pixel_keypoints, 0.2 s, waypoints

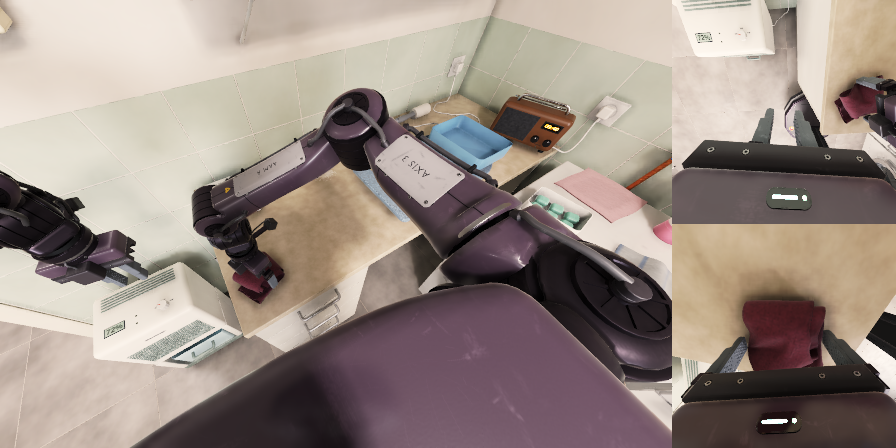R -220 135 638, 0 58 82, 80 48 -35, 110. L -430 111 471, 0 57 82, 92 -32 22, 28. Base. Camera 1491, 0 -57 -82

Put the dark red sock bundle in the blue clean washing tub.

R412544516410555513441592514 L242536500309571499283584500 B500500500
